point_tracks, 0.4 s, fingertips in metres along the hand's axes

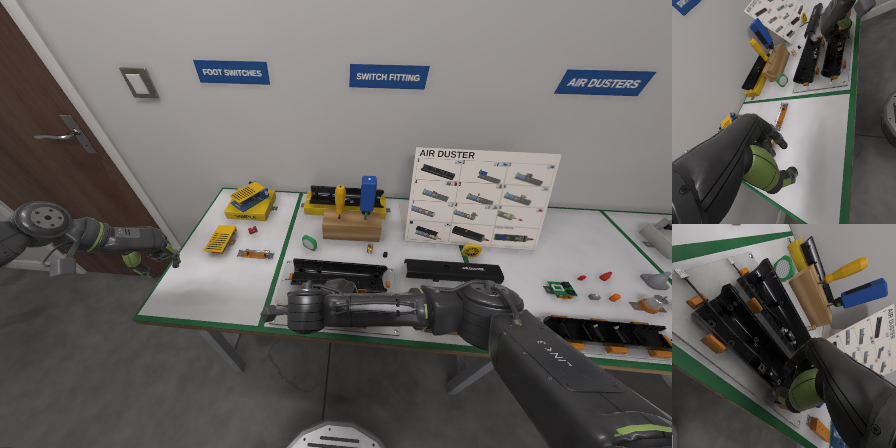R 18 220 625, 37 72 59, 9 -66 74, 4, tips 15 33 124, 16 60 125, 6 44 70, -10 41 63, -21 40 57. L -409 106 595, 0 71 70, -81 41 -42, 18, tips 15 -24 124, 15 -70 125, 6 -43 74, -10 -40 66, -22 -39 60. Base. Camera 636, 0 -71 -70
0: (323.3, 283.6, 0.553)
1: (342.0, 315.7, 0.615)
2: (342.7, 306.6, 0.634)
3 thumb: (0.015, 0.033, 0.124)
4 index: (0.016, 0.060, 0.125)
5 middle: (0.006, 0.044, 0.070)
6 ring: (-0.010, 0.041, 0.063)
7 little: (-0.021, 0.040, 0.057)
10: (134.7, 232.8, 0.511)
11: (153.9, 271.3, 0.587)
12: (171.5, 263.6, 0.603)
13 thumb: (0.015, -0.024, 0.124)
14 index: (0.015, -0.070, 0.125)
15 middle: (0.006, -0.043, 0.074)
16 ring: (-0.010, -0.040, 0.066)
17 little: (-0.022, -0.039, 0.060)
base: (0.000, 0.000, 0.000)

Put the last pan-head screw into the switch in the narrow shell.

0: (323.3, 282.5, 0.550)
1: (342.1, 315.3, 0.611)
2: (342.8, 305.5, 0.631)
3 thumb: (0.015, 0.032, 0.124)
4 index: (0.015, 0.063, 0.126)
5 middle: (0.006, 0.043, 0.074)
6 ring: (-0.010, 0.041, 0.066)
7 little: (-0.021, 0.039, 0.059)
10: (134.8, 232.8, 0.511)
11: (153.9, 271.3, 0.587)
12: (171.5, 263.5, 0.603)
13 thumb: (0.015, -0.023, 0.124)
